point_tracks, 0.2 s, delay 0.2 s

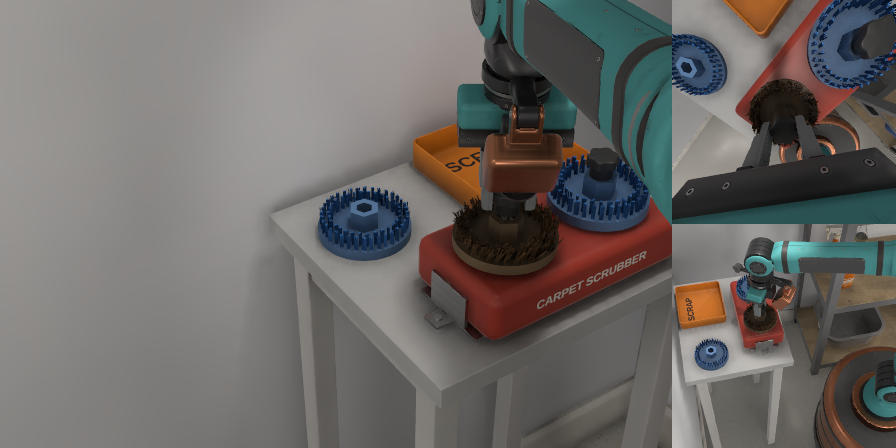R 178 -29 1073, 3 80 60, 100 1 -6, 33. Camera 753, -3 -80 -60
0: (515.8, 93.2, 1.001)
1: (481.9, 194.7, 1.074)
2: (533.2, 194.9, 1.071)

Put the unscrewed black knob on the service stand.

0: (496.9, 39.0, 1.007)
1: (470.3, 139.2, 1.087)
2: (510.2, 148.1, 1.071)
